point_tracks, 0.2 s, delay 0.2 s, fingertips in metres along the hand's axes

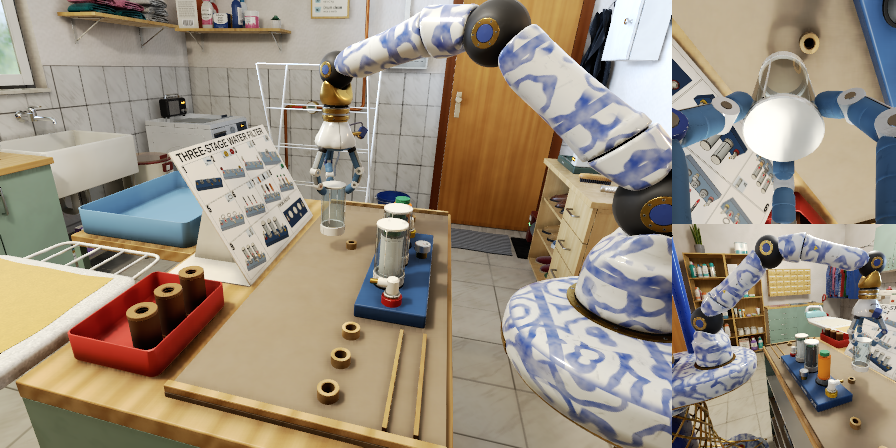R -4 -87 906, -3 93 37, 26 37 -89, 51, tips 0 -33 146, 29 16 145, -29 17 146. Base. Camera 422, 2 -93 -37
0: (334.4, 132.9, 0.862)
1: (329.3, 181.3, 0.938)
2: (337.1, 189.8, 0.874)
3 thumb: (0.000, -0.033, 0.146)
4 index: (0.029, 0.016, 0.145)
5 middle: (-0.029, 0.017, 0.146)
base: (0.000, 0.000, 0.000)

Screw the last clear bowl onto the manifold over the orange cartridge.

0: (361.3, 97.9, 0.820)
1: (354.8, 152.3, 0.889)
2: (362.8, 157.6, 0.839)
3 thumb: (0.000, -0.015, 0.139)
4 index: (0.005, 0.003, 0.134)
5 middle: (-0.005, 0.003, 0.135)
